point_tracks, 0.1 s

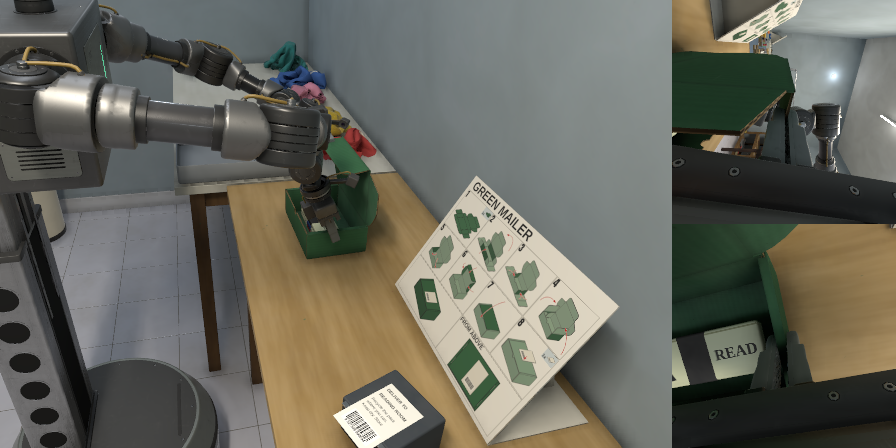R -6 26 1240, 28 76 59, 29 52 -80, 9. L -15 -213 1342, 30 51 -81, -11 -82 -56, 2. Base. Camera 1529, 5 -85 -52
0: (317.5, 193.8, 1.170)
1: (330.8, 230.6, 1.252)
2: (334.3, 237.0, 1.229)
10: (316.5, 123.8, 1.440)
11: (328.5, 136.3, 1.336)
12: (329.5, 144.0, 1.348)
base: (0.000, 0.000, 0.000)

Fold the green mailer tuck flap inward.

0: (317.4, 193.9, 1.170)
1: (331.2, 231.6, 1.248)
2: (333.7, 236.1, 1.232)
10: (317.9, 127.4, 1.447)
11: (329.1, 141.4, 1.344)
12: (332.5, 147.3, 1.356)
